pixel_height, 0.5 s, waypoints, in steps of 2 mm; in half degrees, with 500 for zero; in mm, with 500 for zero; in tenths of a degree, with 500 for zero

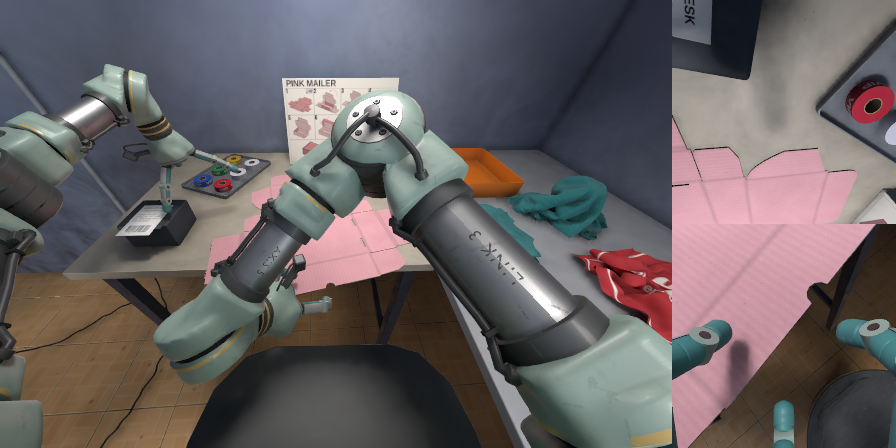R -71 431 245, 29 75 60, 43 45 -78, 86, tips 0 -51 146, 44 26 146, -44 25 146. L -388 336 542, 8 98 17, -73 -6 68, 142, tips 0 109 127, 96 -55 129, -96 -55 129. Base. Camera 1293, 0 67 74, 100 0 0

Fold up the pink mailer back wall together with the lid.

R301297431500500500499t500500500i500500500m500500500 L199182477506483484500t500500500i500500500m499500500 B500500500
